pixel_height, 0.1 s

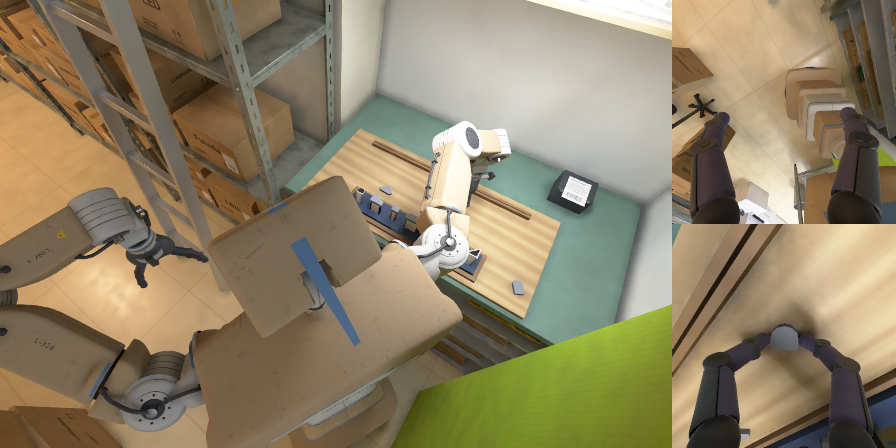R 449 949 689, 0 100 0, 12 0 -99, 33, tips 0 -24 146, 0 25 146. L -402 724 312, 0 100 0, 89 0 45, 126, tips 0 75 146, 0 -74 147. Base. Camera 979, 0 85 53, 100 0 0

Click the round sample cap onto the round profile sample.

R456199029500500500483t500506498i500490498 L173270255 B500500500
